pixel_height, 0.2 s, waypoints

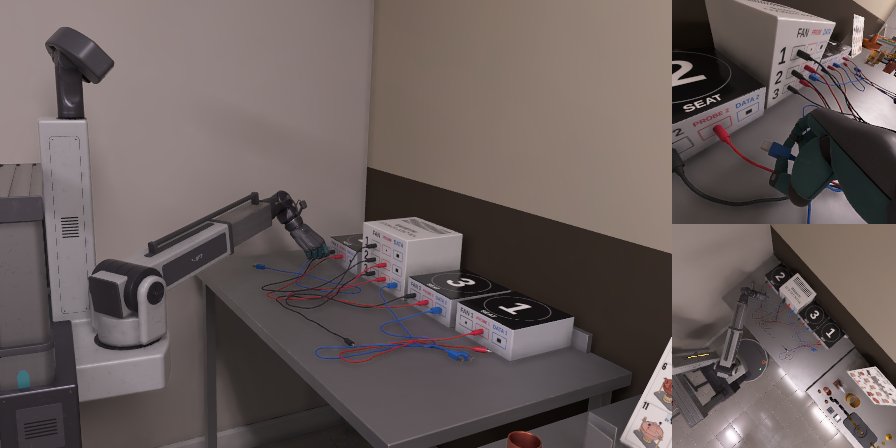R -38 631 2068, 19 91 36, 75 9 -65, 0, tips 18 34 104, 19 60 104, 7 32 70, -8 28 64, -17 31 56. Base. Camera 683, 1 24 97, 100 -3 0

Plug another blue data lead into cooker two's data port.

R324258052500518500501t500507495i501492495m500500500r500500499l501500501
